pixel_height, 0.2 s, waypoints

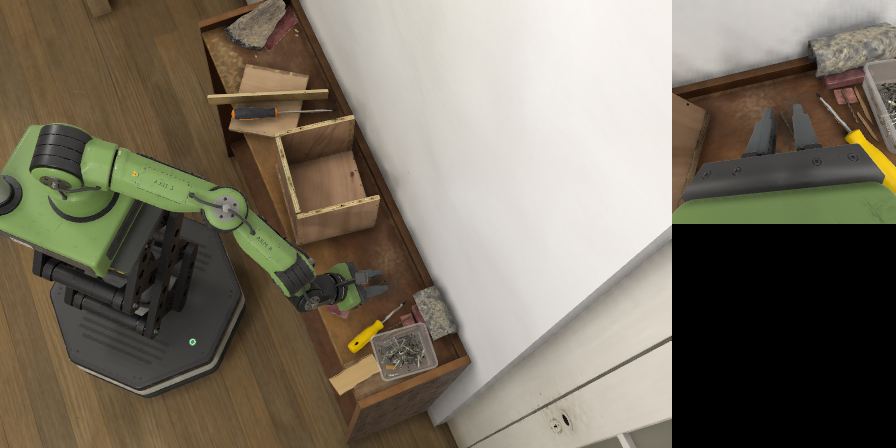R 143 1796 529, 75 60 28, 35 0 -94, 27. Camera 1834, 3 94 35, 100 -3 0

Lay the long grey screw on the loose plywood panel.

R377283025500500500500
